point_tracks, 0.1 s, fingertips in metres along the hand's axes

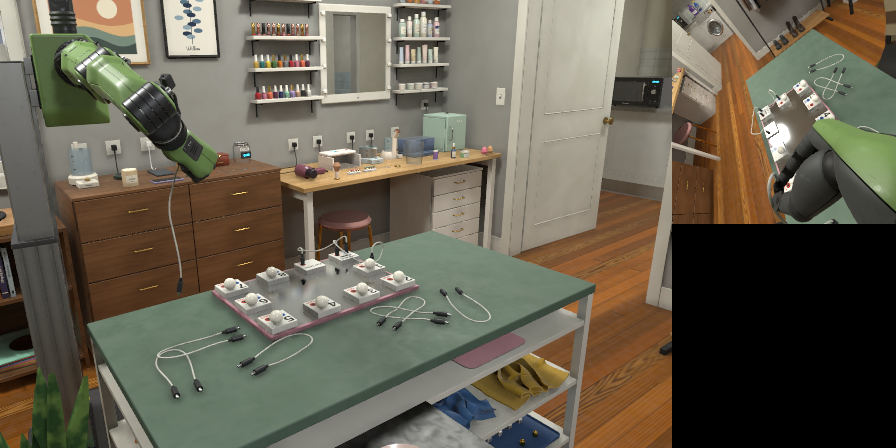R -299 -117 1101, -42 24 88, 86 41 30, 1, tips 13 36 124, 16 58 126, 6 45 65, -10 42 58. Base. Camera 1415, -2 -96 -29
0: (201.2, 144.8, 0.995)
1: (185.1, 163.9, 1.098)
2: (194.5, 168.4, 1.104)
3 thumb: (0.013, 0.036, 0.124)
4 index: (0.016, 0.058, 0.126)
5 middle: (0.006, 0.045, 0.065)
6 ring: (-0.010, 0.042, 0.058)
base: (0.000, 0.000, 0.000)

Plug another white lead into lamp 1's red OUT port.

0: (204.1, 143.3, 0.996)
1: (188.3, 163.3, 1.098)
2: (197.4, 167.6, 1.104)
3 thumb: (0.014, 0.041, 0.123)
4 index: (0.017, 0.054, 0.124)
